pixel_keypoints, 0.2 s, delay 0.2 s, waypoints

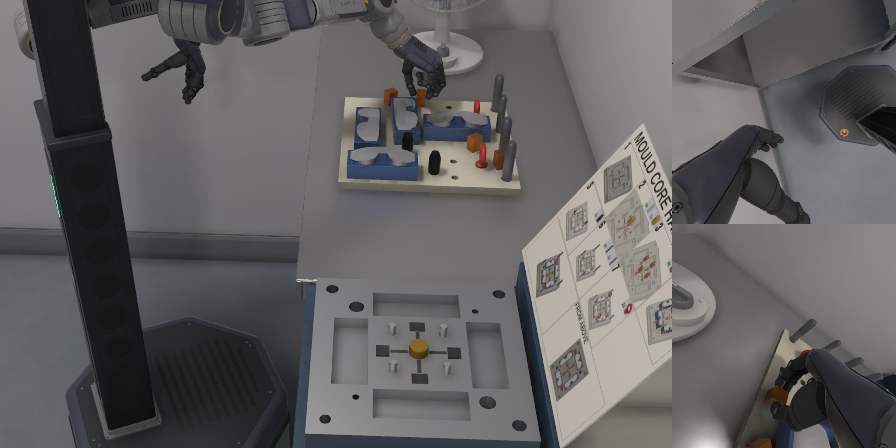R 190 -294 2051, -1 79 62, 99 8 -9, 19, tips 15 29 125, 24 63 126, 7 63 126, -10 40 66, -21 39 59. L -367 -299 2033, -68 65 34, -64 -30 -70, 96, tips 15 12 123, 21 -106 124, 4 -106 125, -13 -107 122, -28 -104 102. Base. Camera 1087, 1 -79 -62

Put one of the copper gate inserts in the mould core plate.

R588226500579300499589301500t500512497i499492498m499493498r500500498l500500500 L367236500312279500353311500 B501500501
